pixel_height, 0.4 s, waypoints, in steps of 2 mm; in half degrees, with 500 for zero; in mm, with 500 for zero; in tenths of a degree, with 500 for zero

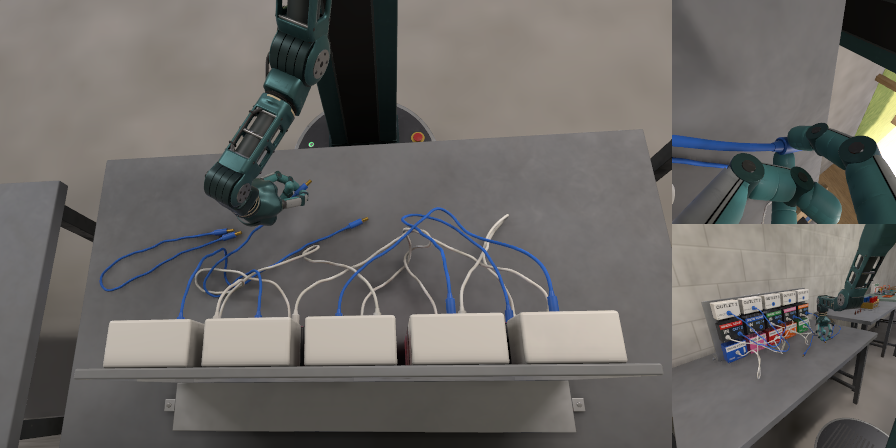R -197 960 406, 49 74 46, 54 -68 50, 20, tips 0 29 106, 11 6 152, -12 7 152. Base. Camera 1799, -11 94 32, 99 11 0

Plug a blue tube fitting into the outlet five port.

R280197438498535522485t500500501i480489487m520488487 B500500500
